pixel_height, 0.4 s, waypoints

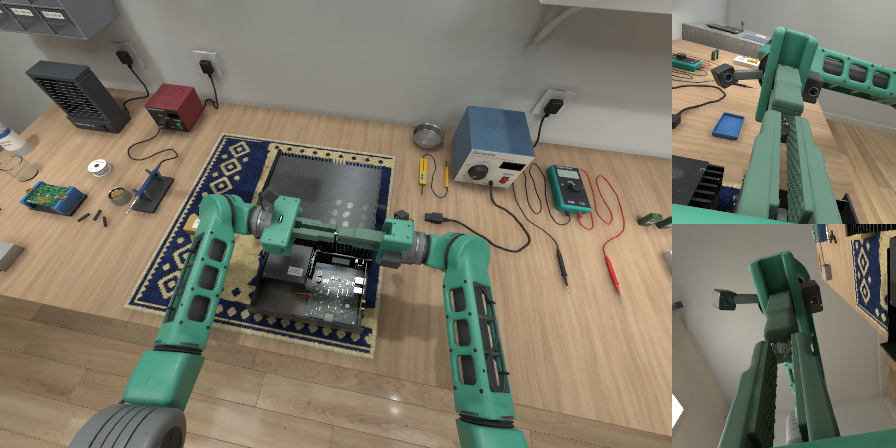R 1 477 252, -98 0 19, 0 100 0, 14. L 4 476 250, 98 0 -19, -19 0 -98, 8. Base. Head 10 60. Camera 692, 0 87 50, 100 0 0

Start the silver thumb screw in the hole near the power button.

R342234215 L335233216500500500492 E500500
